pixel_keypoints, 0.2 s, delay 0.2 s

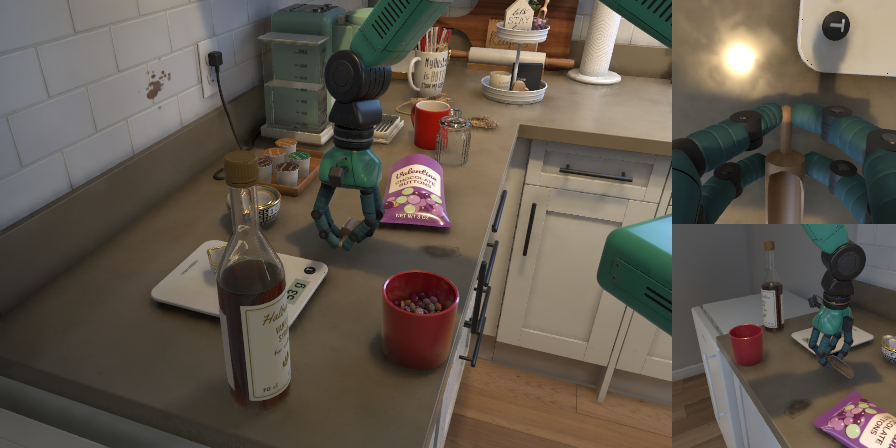R 15 21 907, -7 92 38, -96 -16 22, 3, tips 19 -8 146, 18 12 146, -18 19 146, -18 -18 146. Camera 1419, 0 -87 -49

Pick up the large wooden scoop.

R522355429522478426510476425t500510496i500485493m500486495r500515494
